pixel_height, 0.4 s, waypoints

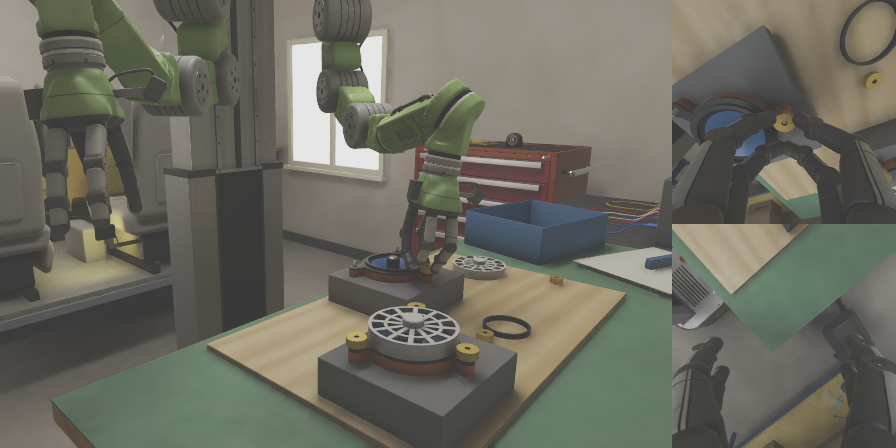R -256 116 536, 13 99 -9, 17 -11 -98, 126, tips 18 -74 147, 18 74 147, -18 74 147, -18 -74 147. L 144 255 792, -17 98 -5, 32 1 -95, 14, tips 19 15 145, 18 -15 146, -18 -4 145, -18 5 145. Base. Camera 351, 0 23 97, 100 -1 0

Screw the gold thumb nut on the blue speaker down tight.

R101210235 L420261097500493500497t500501500i500499501m500499501r500501501 B500500500
